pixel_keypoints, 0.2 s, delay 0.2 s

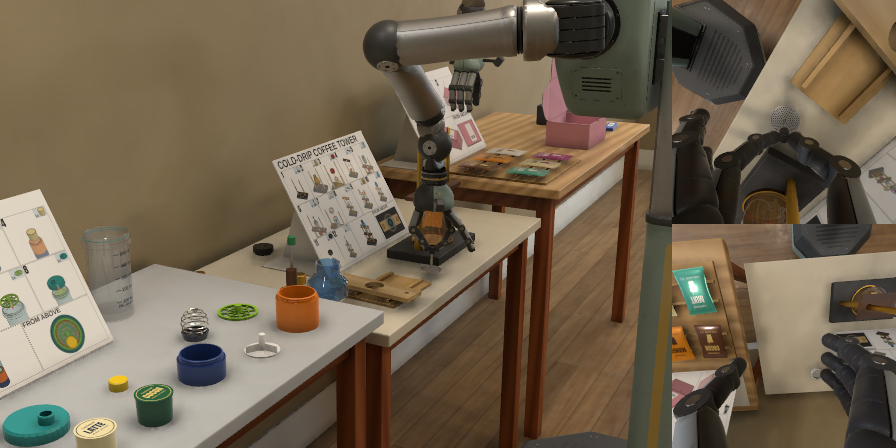R 358 -327 2486, 1 96 28, -50 25 -83, 86, tips 0 -53 145, 23 51 147, 0 51 147, -23 51 147. L 221 48 2118, 0 96 28, -100 0 1, 8, tips 0 13 144, 23 -87 141, 0 -12 145, -23 -90 139. Base. Camera 732, -1 -96 -29

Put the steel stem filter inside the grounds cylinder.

R632251500639314501622322498t500500500i500500500m500500500r500500500 L597389486591467486599467486t500492496i500508505m500514494r500505503 B500500500
